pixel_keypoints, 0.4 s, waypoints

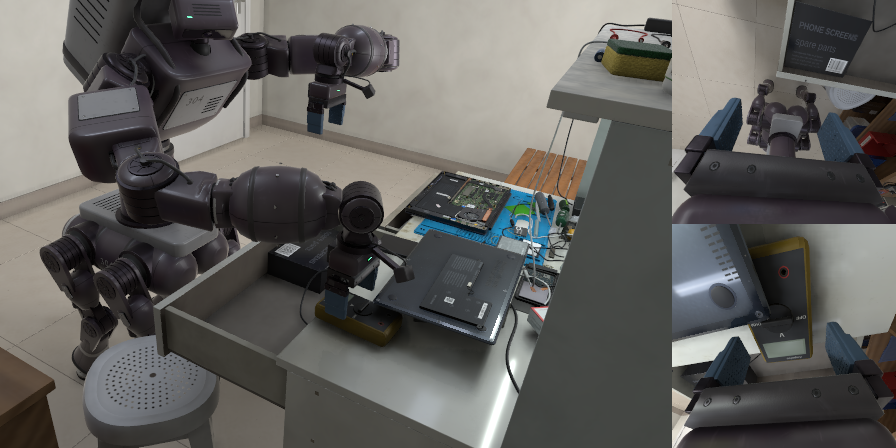R 27 126 911, -8 88 47, -52 36 -78, 94. L -25 -248 1265, -9 88 46, -47 37 -80, 94. Camera 1343, 9 -88 -46

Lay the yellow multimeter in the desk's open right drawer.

R518542520526604518494651520 L493275500
